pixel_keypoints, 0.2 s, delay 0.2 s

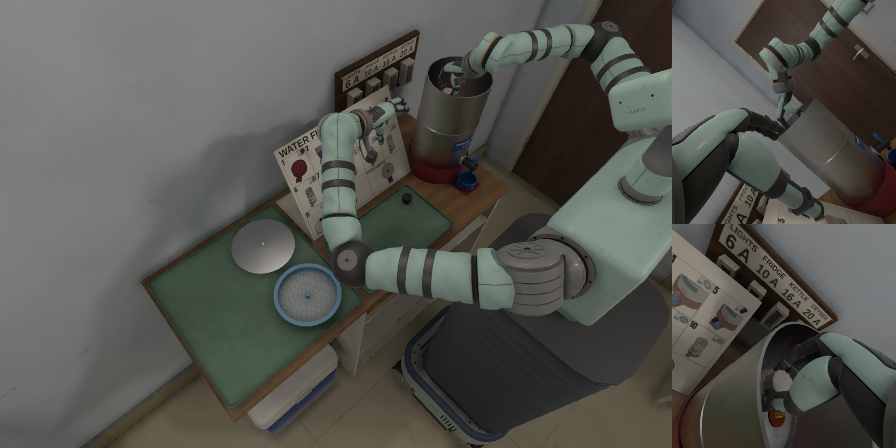R 306 -361 1145, 0 56 83, -43 -75 51, 23, tips 13 22 104, 18 57 105, 3 59 105. L 141 -243 1022, 41 12 90, -59 79 16, 81, tips 13 11 103, 18 -89 104, 4 -89 105. Base. Camera 1870, 0 -55 -83

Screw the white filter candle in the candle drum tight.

R621245501609308503610299498t502512497i499492498m500495499 L540324500t500500500i500500500m500500500 B500500500
